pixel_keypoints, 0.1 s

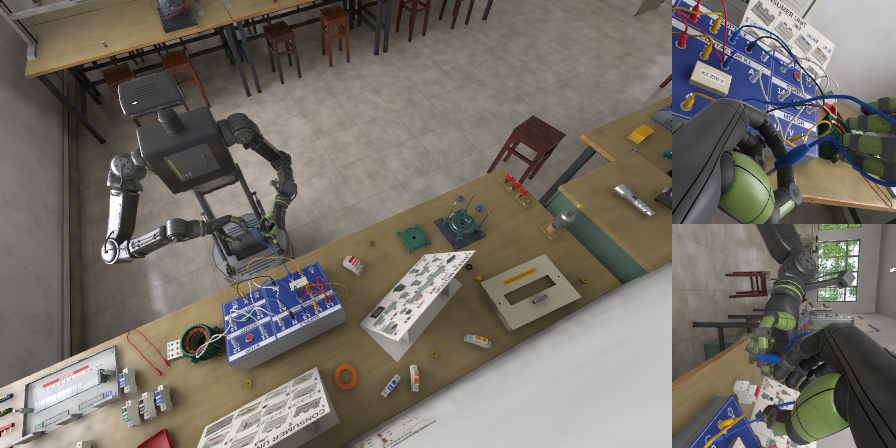R -363 44 1170, 72 57 40, 50 -82 27, 26, tips 15 27 125, 21 67 125, 4 67 126, -13 67 122, -28 70 109. L -305 35 1226, -79 62 0, -55 -69 47, 0, tips 19 -38 105, 20 -58 107, 6 -45 63, -10 -43 56, -22 -41 51. Base. Camera 2018, -4 -51 -86

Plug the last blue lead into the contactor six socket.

R366485492390520495397505494t500499500i500501500m500500500r500501500l500500500 L434490488410516480412521481t501491495i501508495m500501500r500500500l500500500 B500500500
